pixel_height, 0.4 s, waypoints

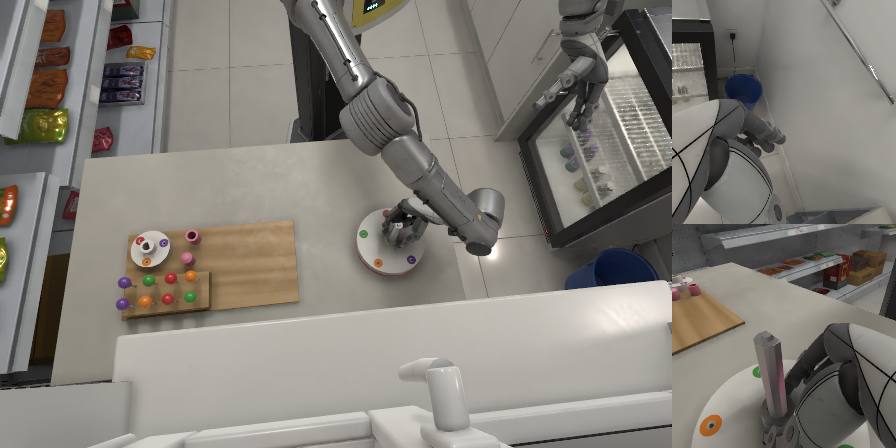R 165 894 312, -45 80 -40, -64 2 77, 19, tips 14 26 134, 17 74 135, 7 49 68, -11 46 61. L 464 610 470, -35 66 -67, -90 -44 4, 104, tips 9 10 133, 25 -112 135, 6 -113 135, -11 -113 131. Base. Camera 950, 2 93 36, 100 -2 0

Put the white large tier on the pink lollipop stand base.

R392235058500500500512t499492500i500509500m500499506r500499506 L562114340500500500500 B500500500
